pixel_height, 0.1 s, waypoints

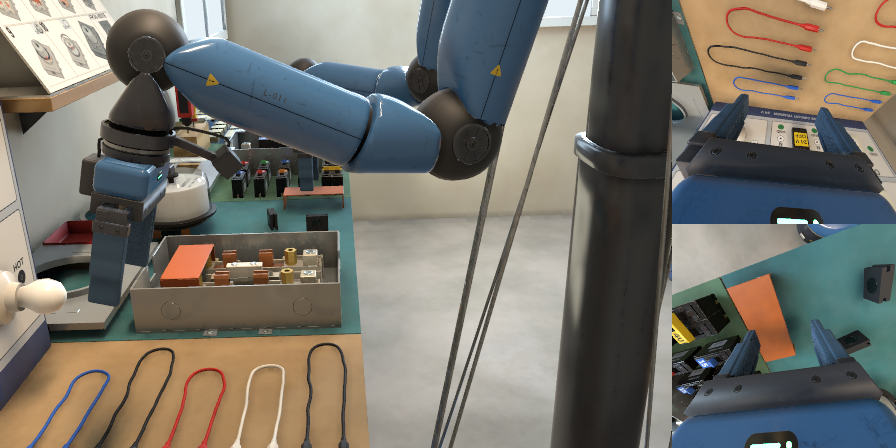R -71 408 1391, 0 100 -1, -11 0 -99, 72. L -229 273 618, -24 97 -5, 2 -5 -100, 94. Base. Camera 475, -1 35 94, 100 3 0

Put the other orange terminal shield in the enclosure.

R313178061500488500500 L120271203500500500500 B500500500
